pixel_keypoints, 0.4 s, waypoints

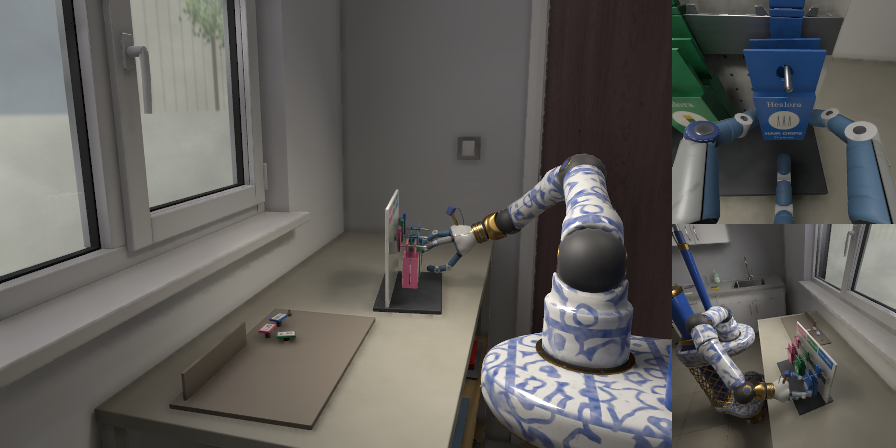R 257 85 1573, -89 37 28, 38 26 89, 65, tips 0 -38 147, 33 19 147, -39 22 147. Base. Camera 1351, -2 -98 -21

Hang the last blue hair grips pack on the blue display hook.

R627520500583537496592548505t500485500i510506500m500501500 B500500500
